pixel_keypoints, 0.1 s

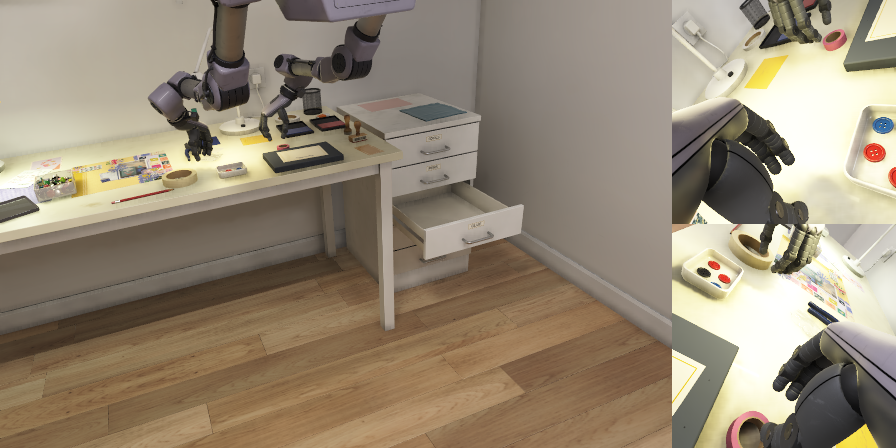R -205 -303 1717, 7 89 45, -98 15 -14, 31, tips 15 24 124, 22 70 126, 5 70 126, -13 70 122, -33 71 109. L -421 -220 1576, 6 89 45, -31 45 -84, 36, tips 15 -22 124, 23 -72 125, 5 -72 125, -13 -73 122, -33 -73 109. Base. Camera 1302, -7 -89 -46

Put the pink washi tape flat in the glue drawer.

R435316501446367500434370501t500501500i500499500m500498500r500499500l500499500 L357339498360400495370389501t500501500i500499500m500500500r500500500l500500500 B500500500
